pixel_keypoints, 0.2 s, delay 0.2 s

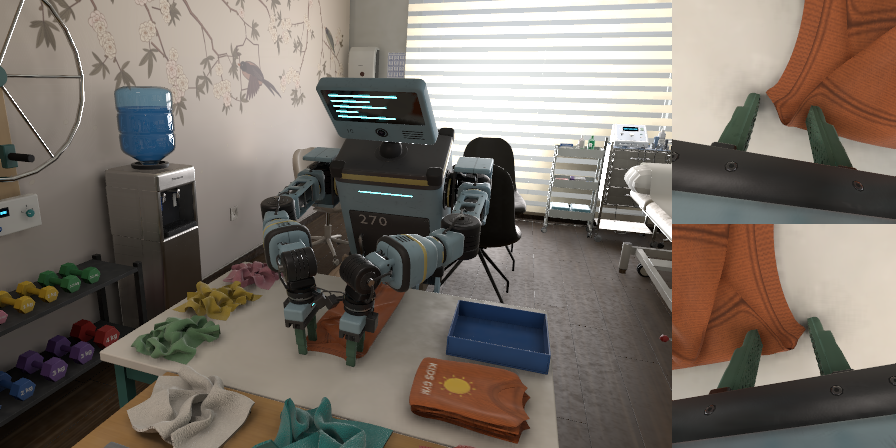R -68 285 1166, 8 93 35, -35 35 -87, 47. L 44 300 1122, -4 93 38, 35 -34 87, 48. Base. Camera 1420, 2 -96 -28

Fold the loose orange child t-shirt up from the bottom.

R466610506476665502466685510 L522626505522681500515701512 B500500500
